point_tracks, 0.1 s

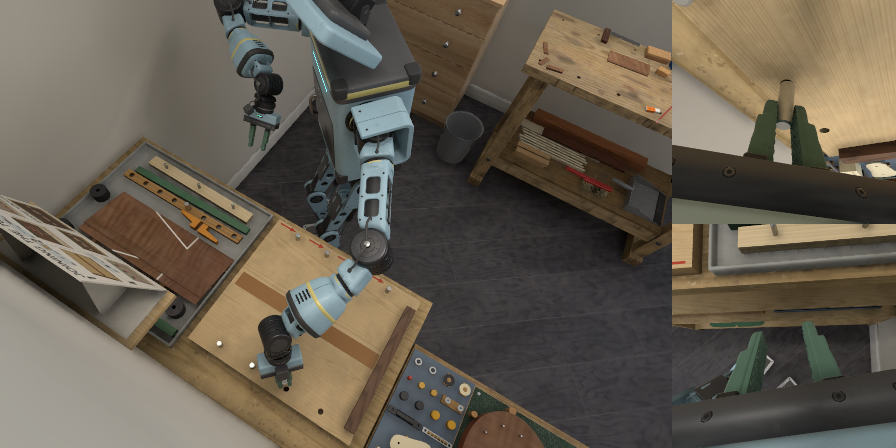R -271 -272 1387, -27 84 47, -93 -34 9, 36. L -141 432 1101, 4 79 61, 96 -19 19, 15. Base. Camera 1267, 9 -47 -88
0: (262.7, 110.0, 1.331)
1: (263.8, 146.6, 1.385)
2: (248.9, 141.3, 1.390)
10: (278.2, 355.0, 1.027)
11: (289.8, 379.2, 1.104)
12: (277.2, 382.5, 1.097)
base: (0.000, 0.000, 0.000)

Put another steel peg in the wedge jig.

0: (262.6, 110.1, 1.331)
1: (263.7, 146.7, 1.384)
2: (248.9, 141.4, 1.390)
10: (279.4, 359.2, 1.032)
11: (288.0, 383.9, 1.107)
12: (280.8, 385.8, 1.104)
